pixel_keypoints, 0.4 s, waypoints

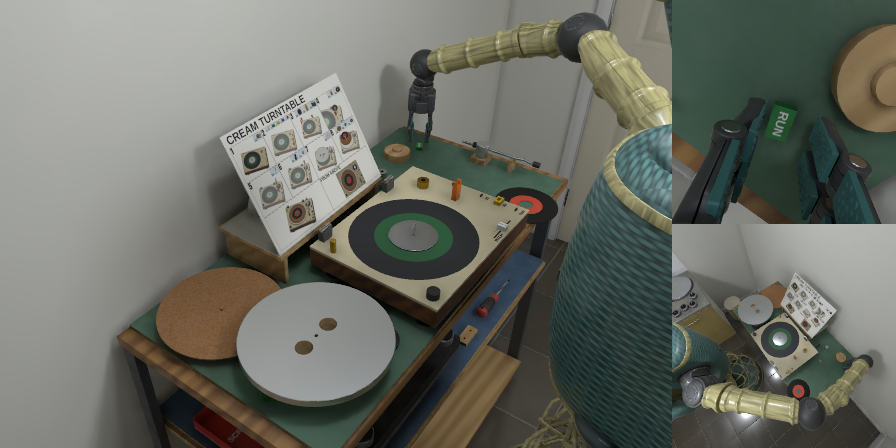R 264 -286 1994, 1 80 60, -99 -8 13, 36. Base. Camera 1042, -1 -80 -60

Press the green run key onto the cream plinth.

R584312502590365502574363502 B500500500
